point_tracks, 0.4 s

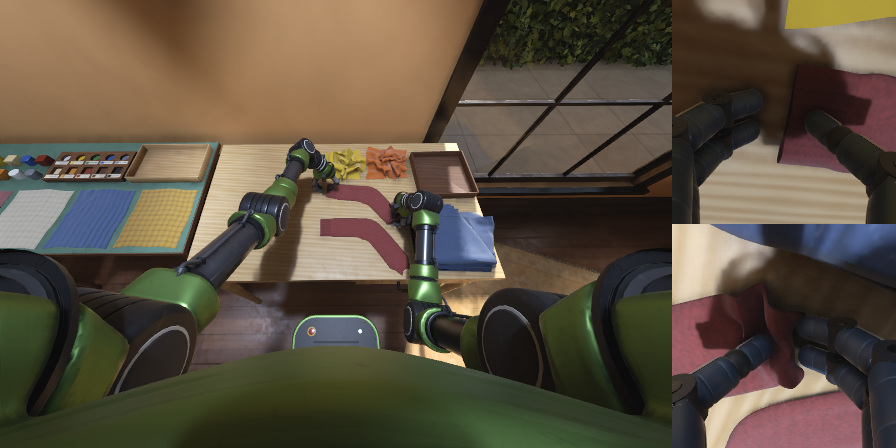R 248 -19 924, -1 45 89, 42 81 -41, 16, tips 0 -16 143, 12 17 145, -12 17 145. L -45 -160 998, 2 44 90, 100 -1 -2, 29, tips 0 23 145, 12 -23 146, -12 -24 146. Base. Head 0 62. Camera 1625, 0 -47 -88
0: (403.3, 202.9, 0.817)
1: (392.8, 215.0, 0.931)
2: (397.4, 221.9, 0.917)
3: (0.000, -0.016, 0.143)
4: (0.012, 0.017, 0.145)
5: (-0.012, 0.017, 0.145)
10: (323.1, 169.6, 0.890)
11: (330.5, 187.1, 0.997)
12: (319.4, 187.2, 0.998)
13: (0.000, 0.023, 0.145)
14: (0.012, -0.023, 0.146)
15: (-0.012, -0.024, 0.146)
base: (0.000, 0.000, 0.000)
head: (-0.002, 1.082)

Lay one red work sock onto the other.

0: (402.7, 201.6, 0.819)
1: (392.6, 214.4, 0.933)
2: (396.8, 220.7, 0.919)
3: (0.000, -0.011, 0.141)
4: (0.012, 0.013, 0.144)
5: (-0.012, 0.012, 0.144)
10: (324.6, 169.7, 0.891)
11: (328.3, 187.2, 0.999)
12: (323.8, 187.2, 0.999)
13: (0.000, -0.005, 0.133)
14: (0.012, 0.001, 0.138)
15: (-0.012, 0.000, 0.138)
